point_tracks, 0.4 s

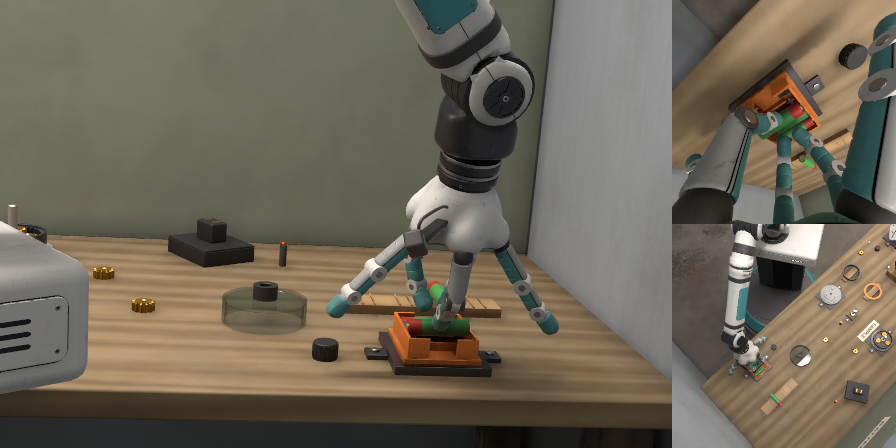R 107 87 1103, -13 87 47, -8 -48 87, 20, tips 0 -17 147, 113 -37 129, 11 14 147, -11 15 147, -109 -35 133. Base. Camera 372, 7 -97 -21
0: (459.5, 205.1, 1.047)
1: (440.9, 317.3, 1.086)
2: (434.6, 296.4, 1.120)
3: (0.000, -0.017, 0.147)
4: (0.113, -0.037, 0.129)
5: (0.011, 0.014, 0.147)
6: (-0.011, 0.015, 0.147)
7: (-0.109, -0.035, 0.133)
base: (0.000, 0.000, 0.000)

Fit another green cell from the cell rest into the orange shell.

0: (461.7, 198.6, 1.044)
1: (442.0, 308.6, 1.087)
2: (437.2, 293.1, 1.113)
3: (0.000, -0.019, 0.147)
5: (0.006, 0.008, 0.147)
6: (-0.005, 0.007, 0.146)
7: (-0.113, -0.036, 0.129)
